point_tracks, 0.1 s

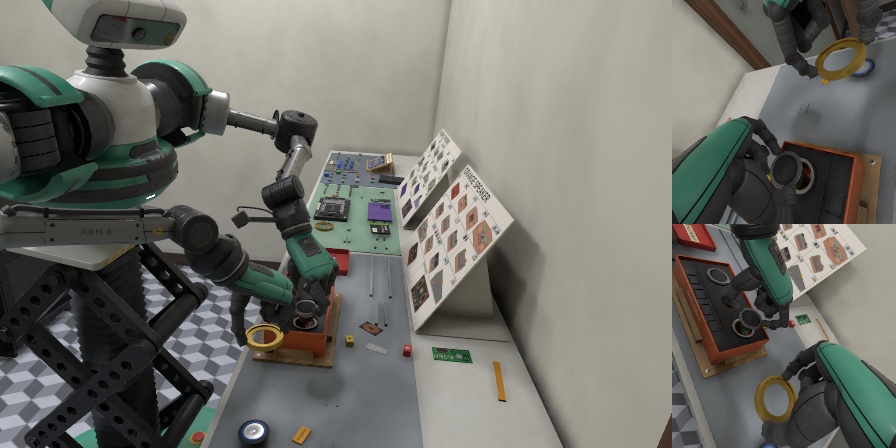R -109 166 697, -5 93 37, 87 -14 47, 36, tips 15 10 124, 15 78 125, 6 45 63, -10 43 56, -22 42 50. L -55 158 841, -6 92 38, -64 -32 70, 24, tips 16 -20 106, 16 -75 109, 7 -45 63, -10 -43 55, -22 -42 51. Base. Camera 1347, 5 -93 -37
0: (264.0, 260.8, 0.652)
1: (247.2, 335.1, 0.684)
2: (281.4, 325.9, 0.710)
3: (0.015, 0.010, 0.124)
4: (0.015, 0.078, 0.125)
5: (0.006, 0.045, 0.063)
6: (-0.010, 0.043, 0.056)
7: (-0.022, 0.042, 0.050)
10: (307.7, 249.7, 0.796)
11: (298.6, 302.6, 0.857)
12: (312.8, 313.4, 0.826)
13: (0.016, -0.020, 0.106)
14: (0.016, -0.075, 0.109)
15: (0.007, -0.045, 0.063)
16: (-0.010, -0.043, 0.055)
17: (-0.022, -0.042, 0.051)
base: (0.000, 0.000, 0.000)

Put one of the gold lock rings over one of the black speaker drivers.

0: (263.8, 260.7, 0.652)
1: (251.7, 333.7, 0.688)
2: (276.8, 327.0, 0.707)
3: (0.015, 0.023, 0.123)
4: (0.016, 0.066, 0.124)
5: (0.006, 0.045, 0.062)
10: (307.5, 250.8, 0.797)
11: (300.9, 305.4, 0.852)
12: (310.3, 312.6, 0.831)
13: (0.016, -0.026, 0.104)
14: (0.017, -0.067, 0.105)
16: (-0.011, -0.043, 0.055)
